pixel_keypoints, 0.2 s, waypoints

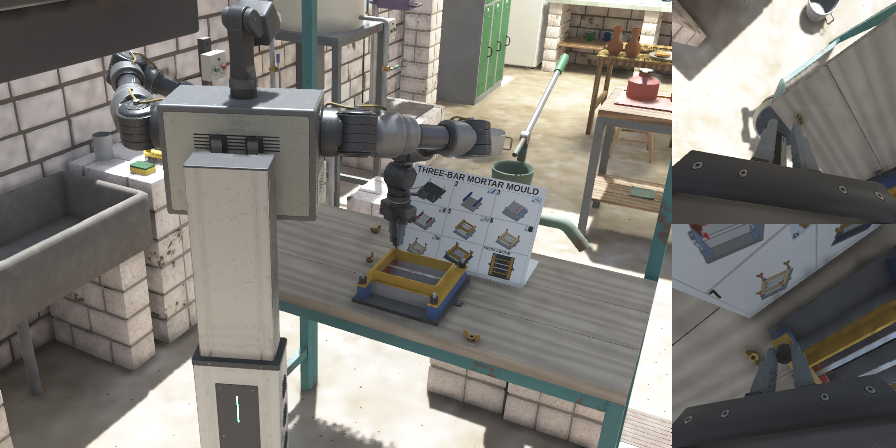R 184 47 2164, -1 90 43, 65 33 -68, 19. L -381 -81 2144, -1 90 43, 98 -9 20, 20. Base. Camera 1933, 1 -90 -43

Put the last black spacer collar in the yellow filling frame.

R561475503557527500562530506 L371402500
